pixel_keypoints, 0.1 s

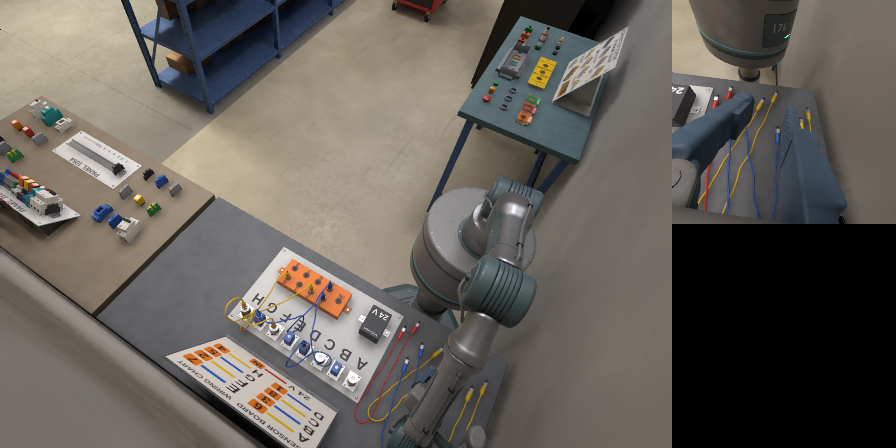R 287 422 1001, 54 -15 83, 71 61 -35, 38. Base. Camera 1254, 5 -55 -84

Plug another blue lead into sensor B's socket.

R599781505603730504621754505 B500500500
